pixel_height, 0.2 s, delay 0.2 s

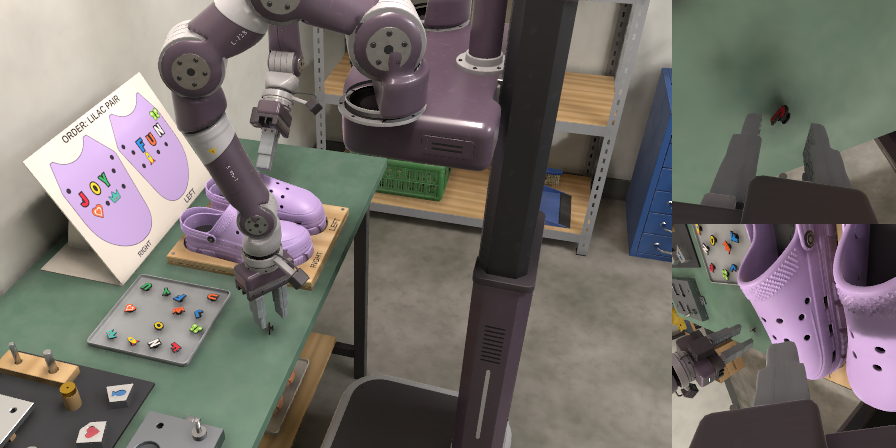R -158 732 1239, -20 70 -68, 18 71 68, 0. L -130 862 926, 3 100 0, 81 -2 59, 34. Base. Camera 903, -1 58 81, 100 1 0

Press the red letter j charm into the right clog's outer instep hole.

R263163171500500500500 L270314040497414496500 B500500500
